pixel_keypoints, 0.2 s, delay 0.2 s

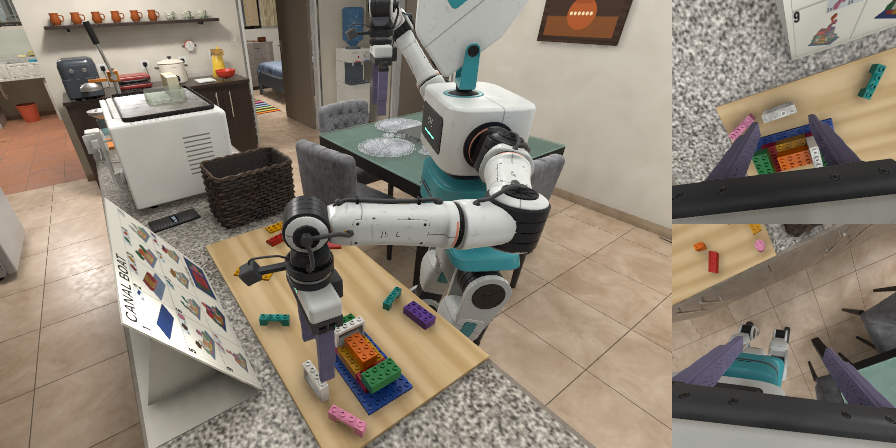R 129 -358 1089, 3 85 52, -2 -52 85, 128. L -32 219 618, 3 85 53, -39 -48 79, 78. Base. Camera 601, -3 -85 -52

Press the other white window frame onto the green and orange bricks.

R543257500 L471630501462678494491738506 B500500500
